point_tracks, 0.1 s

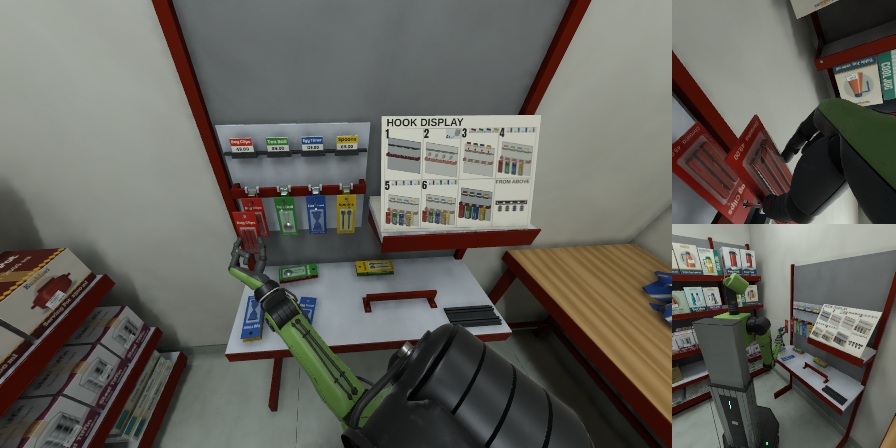R -244 49 630, -4 -94 33, -100 3 -4, 25, tips 15 19 124, 15 73 126, 7 45 62, -10 43 56. Base. Head -44 38. Camera 732, 0 -79 -62
0: (244.3, 284.7, 0.591)
1: (256.3, 240.3, 0.631)
2: (239.9, 240.8, 0.629)
3: (0.015, 0.019, 0.124)
4: (0.015, 0.073, 0.126)
5: (0.007, 0.045, 0.062)
6: (-0.010, 0.043, 0.056)
base: (0.000, 0.000, 0.000)
head: (-0.775, 0.664)

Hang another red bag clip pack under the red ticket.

0: (244.9, 282.7, 0.596)
1: (254.0, 238.8, 0.636)
2: (243.0, 239.2, 0.634)
3: (0.016, 0.029, 0.122)
4: (0.016, 0.062, 0.123)
head: (-0.774, 0.665)
